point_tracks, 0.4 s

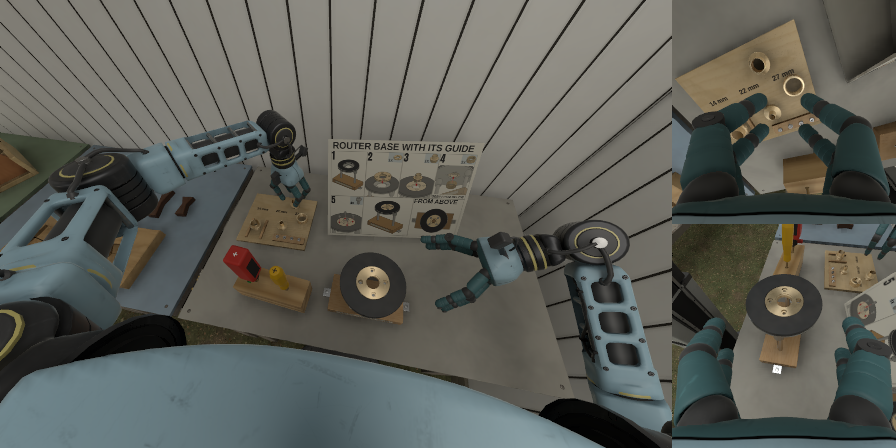R 203 95 450, -82 31 48, 0 -84 54, 112, tips 19 -66 131, 19 66 131, -19 66 131, -19 -66 131. L -131 -85 679, 0 55 83, 85 44 -29, 32, tips 19 24 131, 19 -24 131, -19 -24 131, -19 24 131. Base. Head 10 57. Camera 652, 0 -54 -84
0: (507.0, 256.4, 0.392)
1: (444.5, 304.4, 0.415)
2: (428.6, 241.3, 0.486)
3: (0.019, -0.066, 0.131)
4: (0.019, 0.066, 0.131)
5: (-0.019, 0.066, 0.131)
6: (-0.019, -0.066, 0.131)
10: (284.0, 164.6, 0.579)
11: (298.5, 198.5, 0.671)
12: (285.0, 191.6, 0.687)
13: (0.019, 0.024, 0.131)
14: (0.019, -0.024, 0.131)
15: (-0.019, -0.024, 0.131)
16: (-0.019, 0.024, 0.131)
base: (0.000, 0.000, 0.000)
head: (0.176, 0.996)

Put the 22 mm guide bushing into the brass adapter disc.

0: (506.9, 256.3, 0.392)
1: (444.4, 304.4, 0.415)
2: (428.5, 241.3, 0.486)
10: (278.8, 169.0, 0.641)
11: (291.6, 200.3, 0.732)
12: (281.7, 191.6, 0.752)
14: (0.019, -0.025, 0.131)
15: (-0.019, -0.025, 0.131)
16: (-0.019, 0.025, 0.131)
head: (0.174, 0.995)
